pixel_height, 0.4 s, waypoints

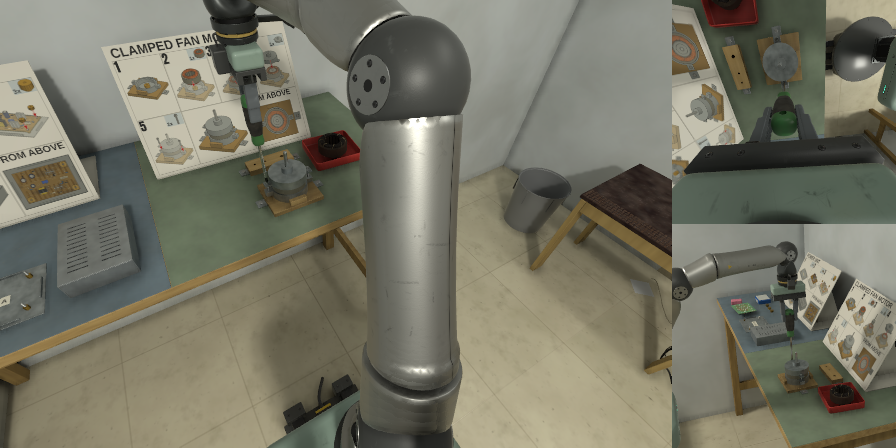R -154 307 565, -1 100 0, 42 1 -91, 31. Base. Camera 539, 0 74 68, 100 0 0

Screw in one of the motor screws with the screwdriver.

R251110230499607499492 B500500500
